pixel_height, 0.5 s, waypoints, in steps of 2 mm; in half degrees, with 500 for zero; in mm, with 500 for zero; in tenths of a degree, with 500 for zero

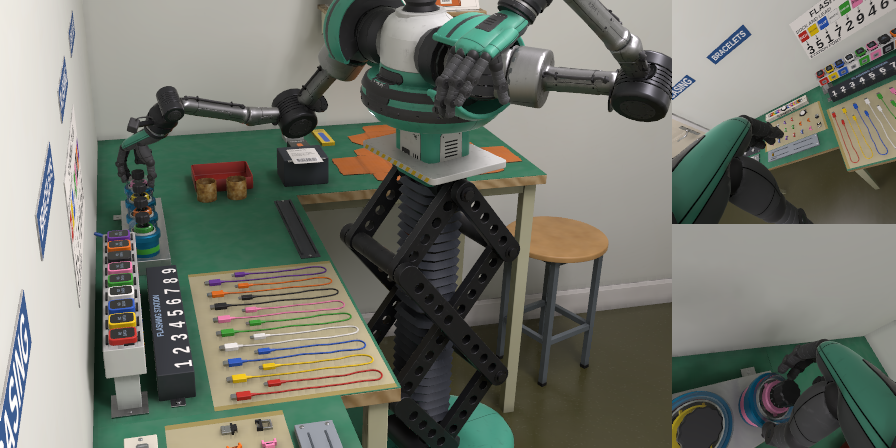R -463 733 1970, 0 100 1, -85 0 53, 60, tips 14 9 124, 24 84 125, 6 84 125, -10 40 64, -21 39 59. L 206 355 1293, 0 100 0, 88 0 48, 96, tips 15 12 123, 21 -106 124, 4 -106 125, -13 -107 122, -28 -104 102. Base. Camera 1634, 0 39 92, 100 0 0

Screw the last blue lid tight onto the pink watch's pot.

R138178450500500500479t501507500i499494500m500494500r500500502l500500500 L472101640 B500500500
